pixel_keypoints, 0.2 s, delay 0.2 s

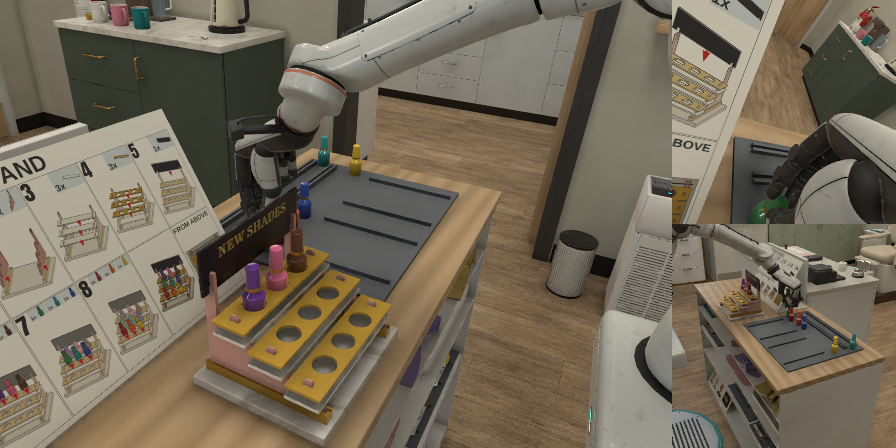R -127 -17 901, -4 87 49, -55 -43 72, 7, tips 21 52 176, 33 80 178, 8 81 178, -14 60 80, -31 59 72. Base. Camera 509, 4 -87 -49

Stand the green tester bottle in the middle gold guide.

R435357453439466458433458454t501509498i499496498m500497499r500501499l501499500 B500500500
